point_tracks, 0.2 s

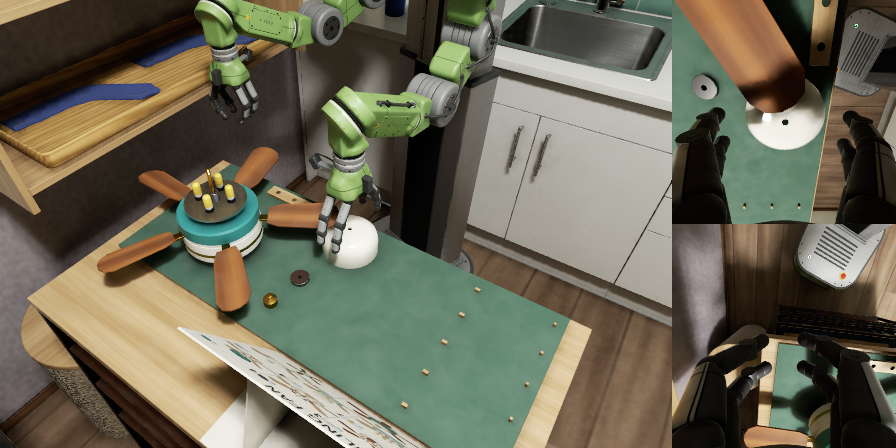R -249 -277 1237, 3 72 69, 89 29 -35, 31, tips 18 -24 146, 18 23 146, -18 23 146, -18 -23 146. L 28 -4 1011, 3 72 70, 59 -57 57, 126, tips 19 74 146, 18 -74 147, -18 -74 146, -18 74 146. Base. Camera 786, -3 -72 -69
0: (227.1, 67.8, 1.154)
1: (227.6, 110.5, 1.246)
2: (244.3, 114.9, 1.228)
3: (0.018, -0.024, 0.146)
4: (0.018, 0.023, 0.146)
5: (-0.018, 0.023, 0.146)
6: (-0.018, -0.023, 0.146)
10: (348.1, 175.1, 0.928)
11: (368.4, 201.5, 1.052)
12: (327.5, 242.3, 0.970)
13: (0.019, 0.074, 0.146)
14: (0.018, -0.074, 0.147)
15: (-0.018, -0.074, 0.146)
16: (-0.018, 0.074, 0.146)
base: (0.000, 0.000, 0.000)

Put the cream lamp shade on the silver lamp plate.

0: (227.1, 67.8, 1.154)
1: (227.5, 110.4, 1.246)
2: (244.3, 114.9, 1.228)
10: (348.6, 176.4, 0.932)
11: (368.4, 203.0, 1.057)
12: (328.1, 243.5, 0.973)
14: (0.018, -0.074, 0.146)
15: (-0.018, -0.074, 0.147)
